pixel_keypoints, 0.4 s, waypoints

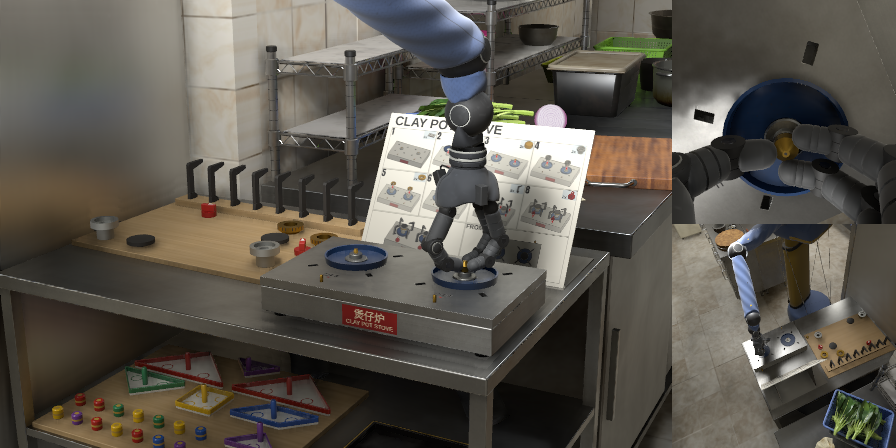R 214 74 1724, 1 96 29, 89 -14 43, 6, tips 0 -17 159, 15 16 161, -15 7 159. Base. Camera 1450, -2 -96 -29

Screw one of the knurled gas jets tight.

R628461501617564507635565496t500497500i500501500m500502500 B500500500
